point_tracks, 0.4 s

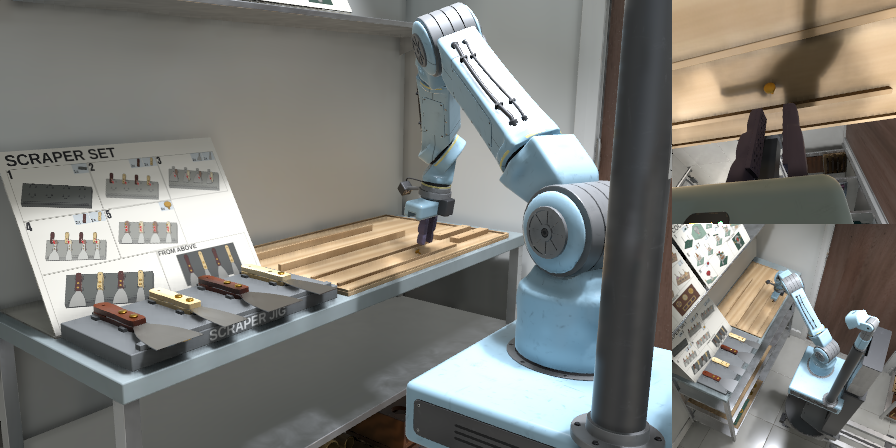R 198 28 1438, -11 95 30, 65 -16 75, 18. Base. Camera 363, 0 -98 -20
0: (435.5, 182.1, 1.403)
1: (421.8, 237.3, 1.424)
2: (431.4, 234.3, 1.452)
base: (0.000, 0.000, 0.000)

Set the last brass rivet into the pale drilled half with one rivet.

0: (435.0, 183.1, 1.403)
1: (421.5, 238.3, 1.424)
2: (431.0, 235.3, 1.453)
